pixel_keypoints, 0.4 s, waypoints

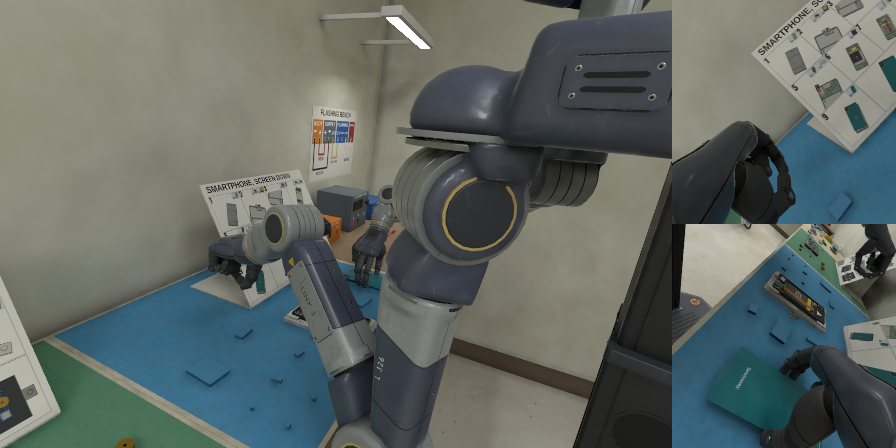R 96 150 1012, -8 96 28, -54 19 -82, 71, tips 15 5 125, 24 90 126, 6 91 125, -10 40 61, -21 40 56. L -190 110 680, -31 82 48, 66 55 -51, 0, tips 18 -39 106, 19 -51 107, 6 -44 68, -10 -41 61, -21 -40 55. Base. Camera 434, 8 -96 -28

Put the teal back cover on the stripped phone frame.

R538512497540565492527578503t501512500i499490500m500497501r500501496l500500497 L412509501t500498499i500502499m500500500r500500500l500500500 B500500500
